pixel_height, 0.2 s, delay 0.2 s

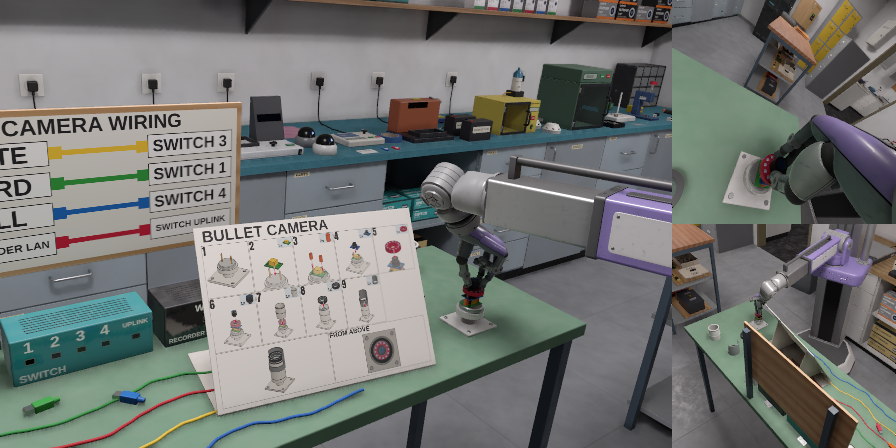R 314 504 1106, -1 100 1, 95 1 31, 14, tips 15 32 122, 23 62 123, 6 60 123, -8 28 65, -17 31 56. Base. Camera 604, 3 35 94, 100 -8 0

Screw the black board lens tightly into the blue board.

R474279099499542499486t501511497i499495499m500495498r500500499l500500500
